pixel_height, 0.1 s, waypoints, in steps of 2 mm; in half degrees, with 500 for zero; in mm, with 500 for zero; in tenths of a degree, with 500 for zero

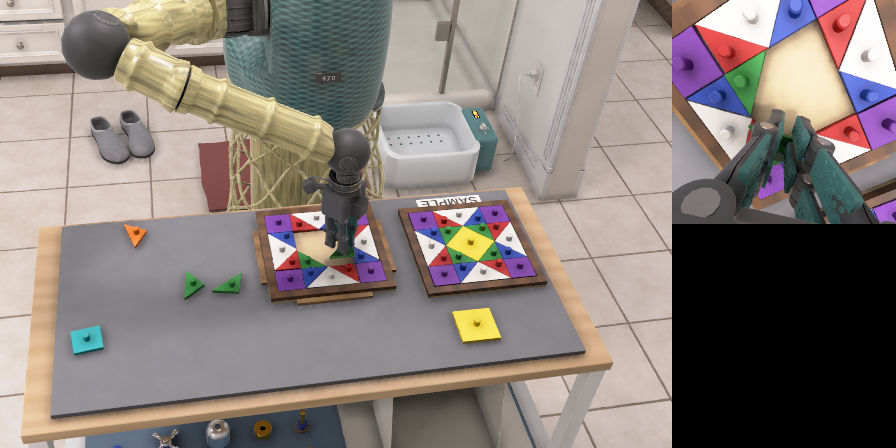R 79 1211 1244, 0 100 0, 57 0 82, 12. Base. Camera 2124, 4 68 73, 100 -6 0

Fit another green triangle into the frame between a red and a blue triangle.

R338242452500501500489 B501500500
